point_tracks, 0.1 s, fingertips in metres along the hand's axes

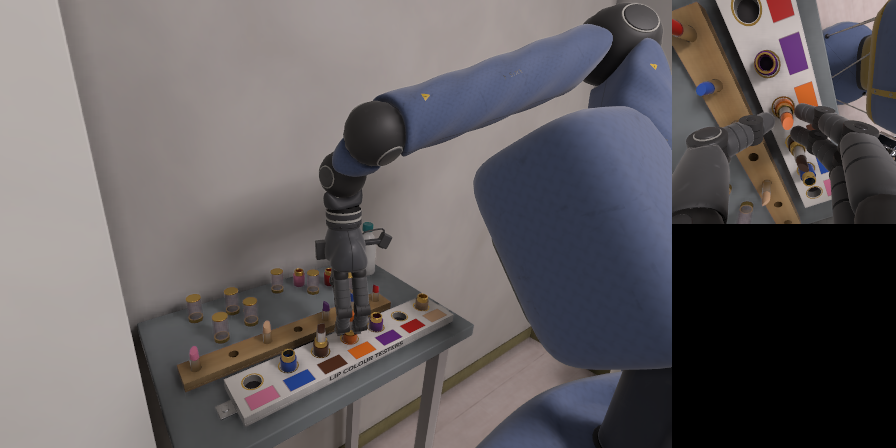R 18 171 670, 3 95 30, 21 29 -93, 21, tips 0 -23 177, 15 22 178, -15 21 178. Base. Camera 469, 2 -93 -37
0: (343.6, 255.5, 0.634)
1: (342.4, 310.8, 0.689)
2: (347.6, 322.6, 0.651)
3 thumb: (0.000, -0.023, 0.177)
4 index: (0.015, 0.022, 0.178)
5 middle: (-0.015, 0.021, 0.178)
base: (0.000, 0.000, 0.000)

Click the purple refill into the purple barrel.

0: (343.5, 253.7, 0.633)
1: (342.3, 309.0, 0.688)
2: (347.6, 321.1, 0.649)
3 thumb: (0.000, -0.024, 0.177)
5 middle: (-0.015, 0.022, 0.178)
